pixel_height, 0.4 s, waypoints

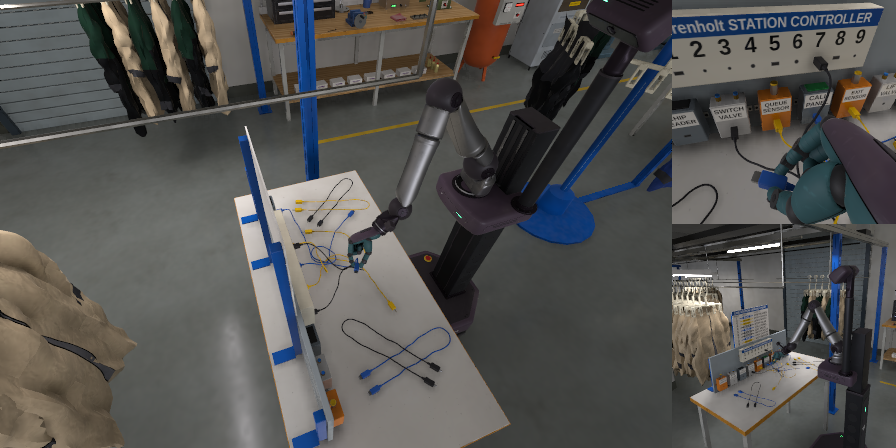R 84 920 609, -10 82 -56, -98 0 19, 4, tips 15 32 124, 17 58 125, 6 45 62, -10 43 56, -22 41 51. Base. Camera 1087, 1 76 65, 100 -1 0

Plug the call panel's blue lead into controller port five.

R333257204495580504496t502516495i503484494m500500500r500500500l500500500 B500500500
